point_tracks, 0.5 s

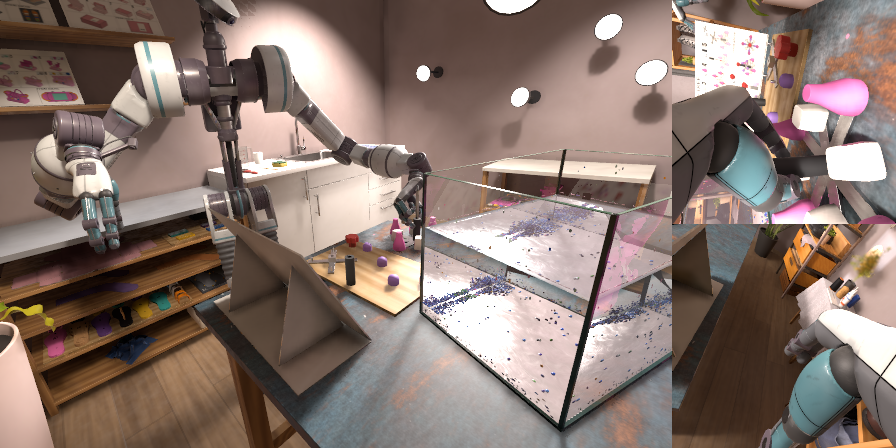R -508 19 692, 7 94 34, 47 27 -84, 119, tips 21 -14 152, 30 130 154, 6 130 155. L 294 -6 1108, 32 88 -35, 91 -18 37, 11, tips 26 -36 153, 24 -78 155, 9 -56 79. Camera 470, -7 -94 -34
0: (94.4, 179.6, 0.651)
1: (116.6, 223.2, 0.750)
2: (107.3, 241.3, 0.633)
3: (0.021, -0.014, 0.152)
4: (0.030, 0.130, 0.154)
5: (0.006, 0.130, 0.155)
10: (402.2, 193.7, 1.150)
11: (418.7, 220.7, 1.114)
12: (411.8, 222.2, 1.102)
13: (0.026, -0.036, 0.153)
14: (0.024, -0.078, 0.155)
15: (0.009, -0.056, 0.079)

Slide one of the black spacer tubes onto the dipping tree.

0: (94.3, 179.6, 0.650)
1: (116.6, 223.2, 0.750)
2: (107.3, 241.3, 0.633)
10: (400.6, 189.0, 1.153)
11: (418.0, 215.5, 1.119)
12: (409.1, 217.5, 1.103)
13: (0.023, -0.029, 0.153)
14: (0.023, -0.086, 0.154)
15: (0.009, -0.056, 0.086)
